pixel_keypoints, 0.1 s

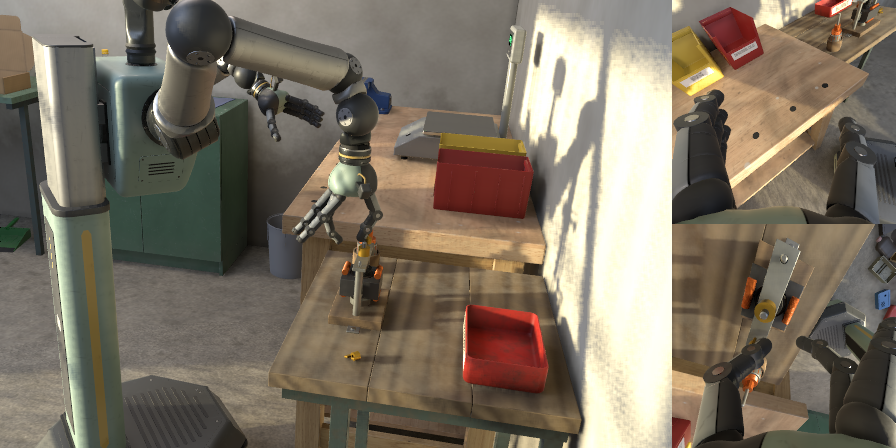R 27 21 1266, -5 93 36, -96 6 -29, 28, tips 0 -23 145, 23 102 130, 0 22 147, -23 99 132. L -106 -268 1821, 64 69 -34, -73 43 -53, 126, tips 0 76 145, 23 -74 147, 0 -74 147, -23 -74 147. Camera 621, 5 -93 -36

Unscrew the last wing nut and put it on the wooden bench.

R529427502535515501515517502t500501500i500502499m500500500r500504496 L436314500442368500482342500
